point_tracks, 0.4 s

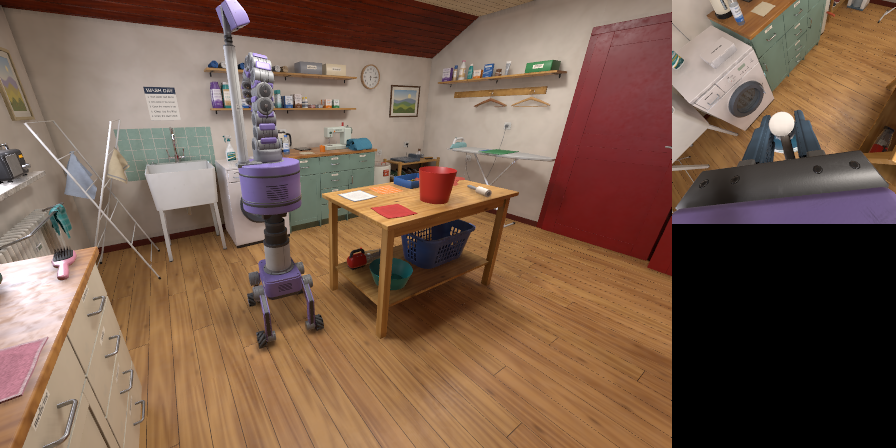R -508 -745 2010, 17 35 92, 98 7 -21, 30. Base. Camera 553, -1 -93 -38
0: (257.0, 107.0, 1.899)
1: (261.0, 119.2, 2.015)
2: (267.4, 119.2, 2.005)
base: (0.000, 0.000, 0.000)

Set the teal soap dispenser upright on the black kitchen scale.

0: (256.8, 106.8, 1.897)
1: (261.7, 119.0, 2.011)
2: (266.2, 119.0, 2.004)
base: (0.000, 0.000, 0.001)
